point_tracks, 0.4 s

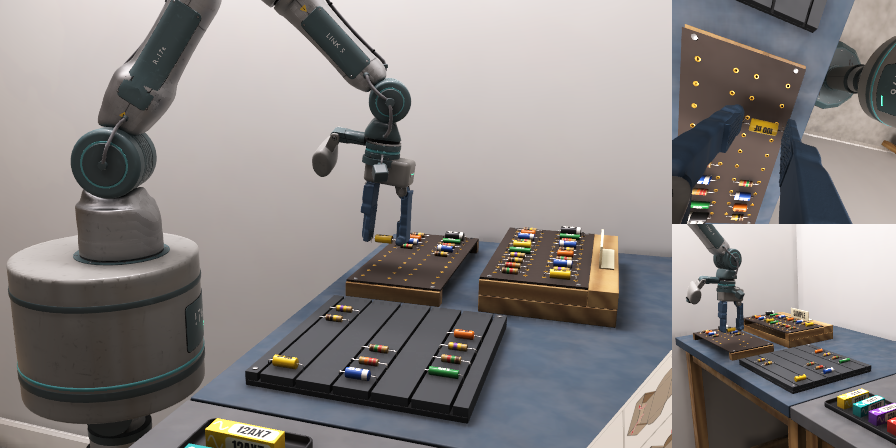R 66 19 1311, -11 96 27, -93 -20 32, 50. Camera 394, -1 -97 -23
0: (379.1, 170.2, 1.279)
1: (388.5, 237.2, 1.300)
2: (353.1, 229.5, 1.322)

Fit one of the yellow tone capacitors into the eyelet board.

0: (393.7, 172.1, 1.366)
1: (401.0, 234.3, 1.389)
2: (370.9, 228.0, 1.409)
